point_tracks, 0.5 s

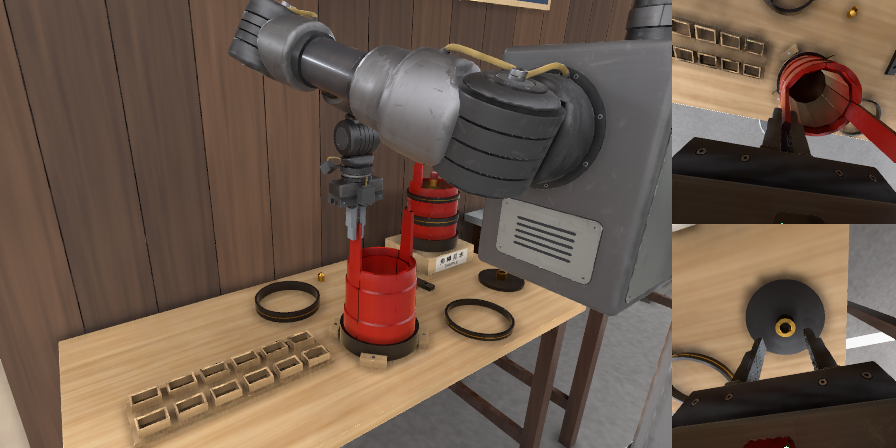R 523 114 1295, 0 94 34, 84 -19 51, 54. L 43 20 912, 0 94 35, 84 -19 51, 8. Base. Camera 631, 0 -94 -35
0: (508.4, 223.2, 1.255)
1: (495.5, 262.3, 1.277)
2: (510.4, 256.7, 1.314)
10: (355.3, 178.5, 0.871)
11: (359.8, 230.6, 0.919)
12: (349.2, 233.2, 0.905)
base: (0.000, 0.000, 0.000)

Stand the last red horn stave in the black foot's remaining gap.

0: (507.0, 233.6, 1.269)
1: (493.9, 271.9, 1.292)
2: (508.7, 266.2, 1.330)
10: (355.8, 178.2, 0.870)
11: (365.0, 229.1, 0.926)
12: (344.8, 234.2, 0.898)
